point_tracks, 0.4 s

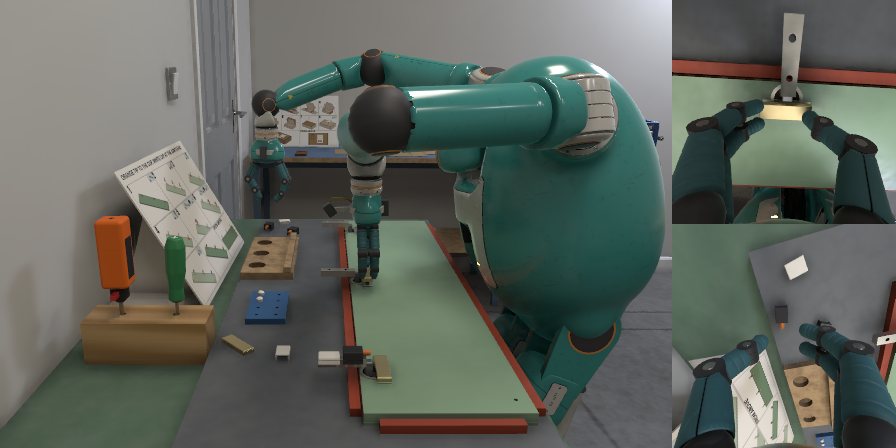R -178 -77 1531, 0 96 27, 99 5 -15, 34, tips 0 -26 145, 12 25 147, -12 25 147. L 61 81 1146, 2 96 27, -2 -27 96, 42, tips 0 29 146, 12 -30 146, -12 -30 147. Base. Camera 461, 1 -96 -27
0: (266.2, 148.3, 1.498)
1: (257.7, 193.4, 1.535)
2: (277.5, 194.1, 1.526)
3: (0.000, -0.026, 0.145)
4: (0.012, 0.025, 0.147)
5: (-0.012, 0.025, 0.147)
10: (365.6, 205.2, 1.114)
11: (364.7, 259.1, 1.176)
12: (366.9, 269.8, 1.117)
13: (0.000, 0.029, 0.146)
14: (0.012, -0.030, 0.146)
15: (-0.012, -0.030, 0.147)
base: (0.000, 0.000, 0.000)

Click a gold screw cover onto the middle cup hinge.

0: (266.3, 148.1, 1.498)
1: (257.7, 193.2, 1.535)
2: (277.6, 194.0, 1.527)
4: (0.012, 0.025, 0.146)
10: (365.5, 212.0, 1.117)
11: (364.8, 266.6, 1.172)
12: (366.4, 274.9, 1.127)
13: (0.000, 0.006, 0.138)
14: (0.012, -0.015, 0.142)
15: (-0.012, -0.011, 0.141)
